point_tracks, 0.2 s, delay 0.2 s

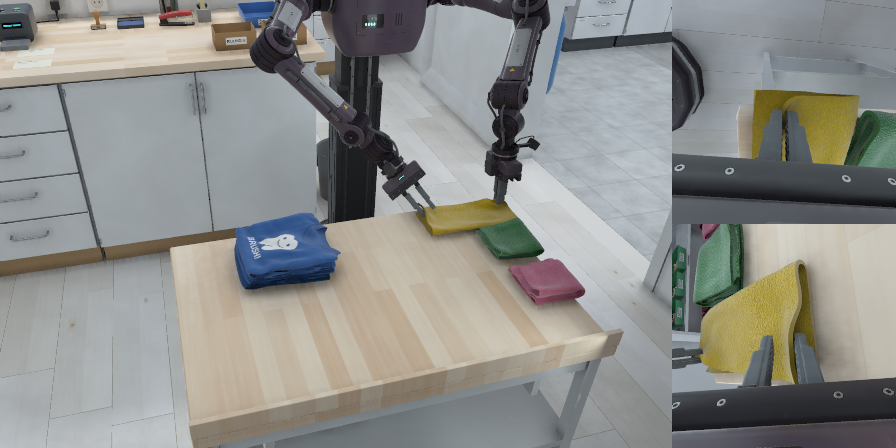R 238 -40 1632, 63 78 3, -77 62 16, 21. L 438 -68 1671, 1 88 48, 27 45 -85, 3. Base. Camera 1713, 2 -82 -56
0: (397.1, 172.1, 1.628)
1: (431.9, 202.9, 1.628)
2: (419.6, 212.5, 1.635)
10: (503.3, 156.1, 1.614)
11: (500.1, 199.5, 1.661)
12: (495.8, 195.8, 1.681)
base: (0.000, 0.000, 0.000)

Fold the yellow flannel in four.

0: (397.7, 171.1, 1.622)
1: (433.8, 201.0, 1.622)
2: (419.3, 212.4, 1.630)
10: (500.1, 153.4, 1.628)
11: (504.1, 200.4, 1.643)
12: (492.0, 193.1, 1.701)
